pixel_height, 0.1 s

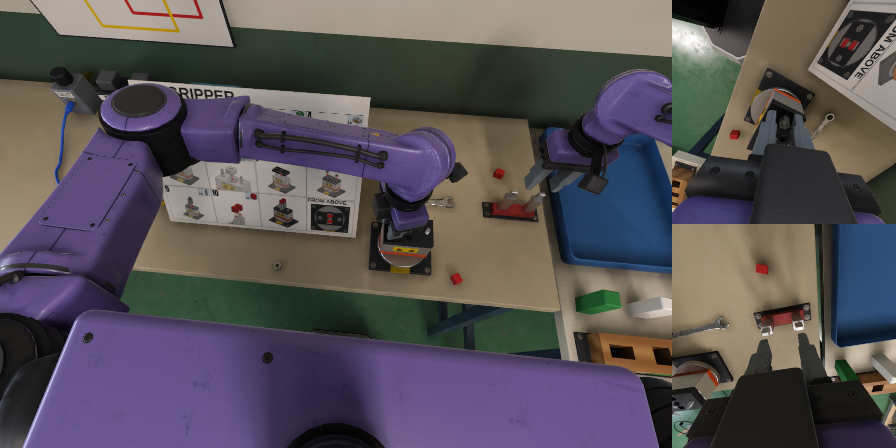R 403 549 335, 0 100 0, 99 0 -10, 38. L 106 563 247, 0 100 0, -21 0 98, 22. Base. Head 6 66. Camera 681, 0 91 41, 100 0 0

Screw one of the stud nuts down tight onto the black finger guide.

R542181132 L392224119500430500500 B500500500
